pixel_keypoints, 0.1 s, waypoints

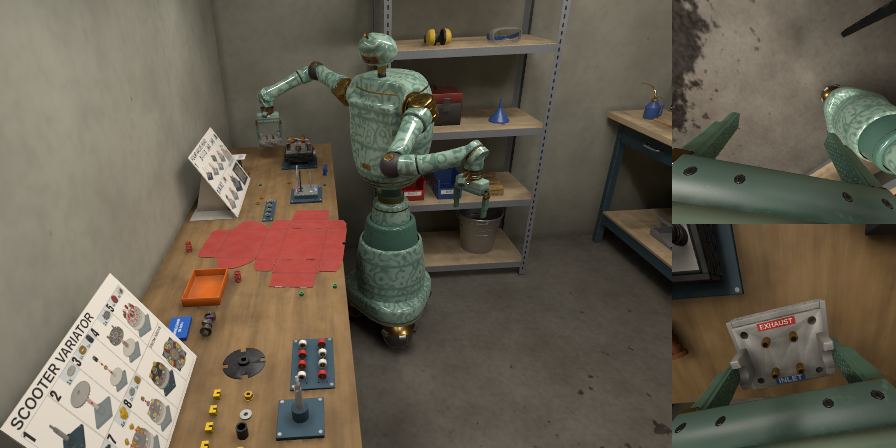R -352 -470 2507, 3 89 45, -98 11 -16, 104. L 481 -54 1696, 4 89 46, -60 -34 72, 110. Base. Camera 832, -4 -89 -46

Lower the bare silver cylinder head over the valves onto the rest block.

R428325466441359462421359471 L634430499617468500646485500 B499500500
